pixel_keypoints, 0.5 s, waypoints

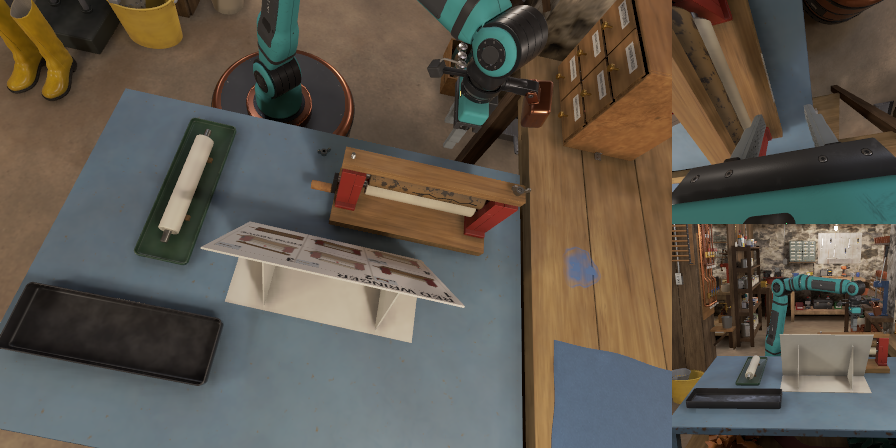R 244 -199 755, -10 36 93, 16 -91 37, 55. Camera 805, 10 -36 -93

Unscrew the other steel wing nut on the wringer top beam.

R755363310705448337703396344
